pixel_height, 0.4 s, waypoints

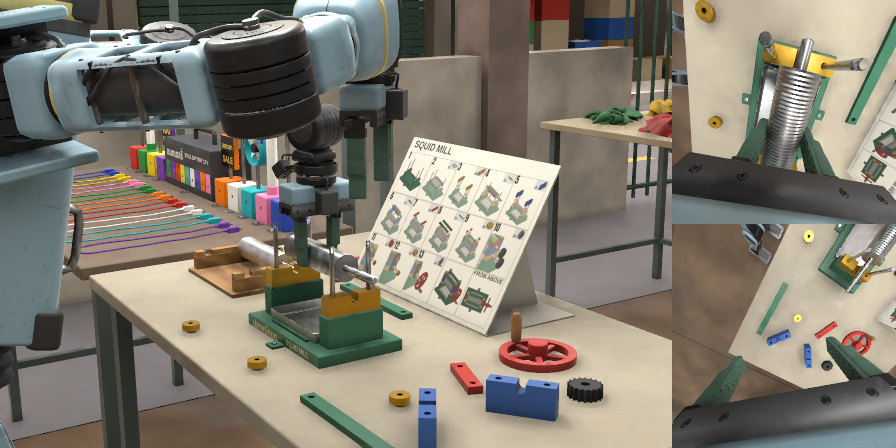R 38 226 1207, 0 100 0, 28 0 96, 110. L -38 410 1530, -1 100 0, 87 1 49, 43. Base. Camera 544, 0 23 97, 100 2 0

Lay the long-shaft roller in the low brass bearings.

R369179318 L317260127500500500490 B500500500
